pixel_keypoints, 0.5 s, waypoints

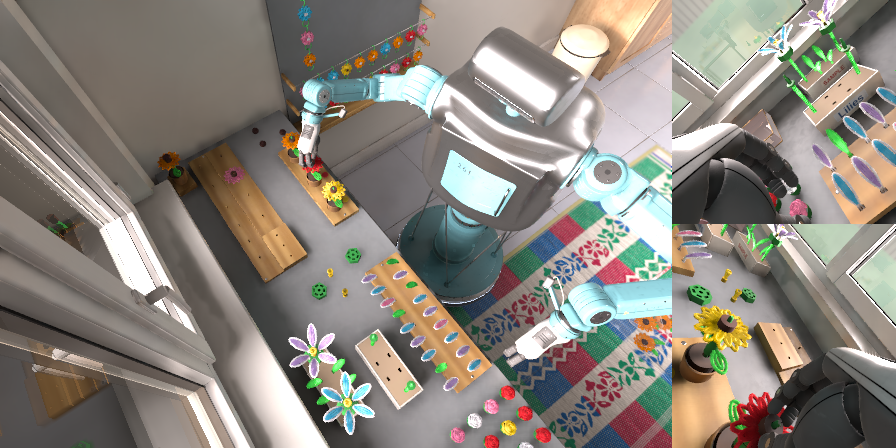R -81 -211 1369, 3 47 88, -43 80 -41, 17, tips 16 31 124, 24 63 126, 6 63 125. L 440 303 1006, 3 47 88, 79 -55 26, 28, tips 15 -25 124, 24 -68 126, 6 -68 125. Base. Camera 1248, -3 -47 -88

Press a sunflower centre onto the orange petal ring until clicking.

R468353482477380487467401479t500486500i500514500m500515500 L699668500685677499674693501t500501500i500500500m500500500 B500500500
